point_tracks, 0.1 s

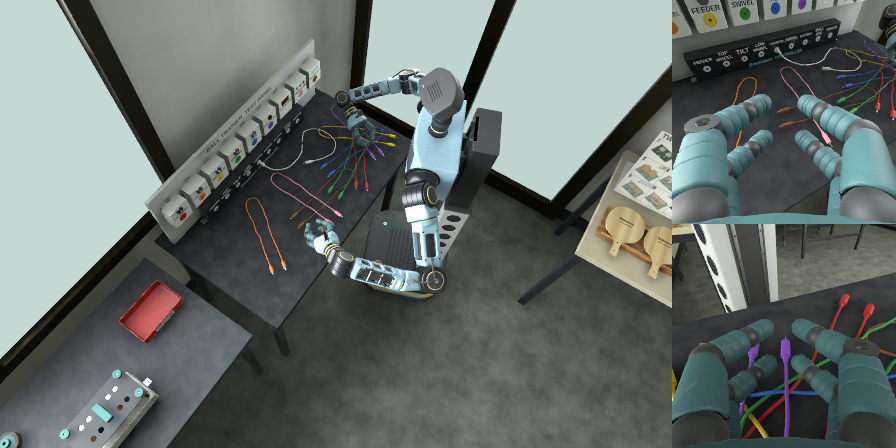R 144 -365 2059, 52 86 -4, -83 49 -27, 14, tips 19 -16 130, 19 14 130, -19 14 130, -19 -15 130. L -74 14 1648, -43 -53 73, 88 -40 23, 22, tips 19 19 131, 19 -19 131, -19 -19 131, -19 19 131. Base. Camera 1731, 3 -45 -89
0: (353.6, 117.6, 2.065)
1: (370.7, 138.9, 2.064)
2: (364.5, 142.2, 2.055)
3: (0.019, -0.016, 0.130)
4: (0.019, 0.014, 0.130)
5: (-0.019, 0.014, 0.130)
6: (-0.019, -0.015, 0.130)
10: (328.4, 246.0, 1.560)
11: (319.3, 224.5, 1.653)
12: (308.8, 229.3, 1.643)
13: (0.019, 0.019, 0.131)
14: (0.019, -0.019, 0.131)
15: (-0.019, -0.019, 0.131)
16: (-0.019, 0.019, 0.131)
base: (0.000, 0.000, 0.000)

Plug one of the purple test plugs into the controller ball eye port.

0: (355.7, 122.2, 2.067)
1: (372.4, 144.0, 2.075)
2: (365.9, 147.5, 2.065)
3: (0.019, -0.017, 0.131)
4: (0.019, 0.016, 0.131)
5: (-0.019, 0.016, 0.131)
6: (-0.019, -0.017, 0.131)
10: (328.4, 246.0, 1.560)
11: (319.3, 224.4, 1.653)
12: (308.8, 229.2, 1.643)
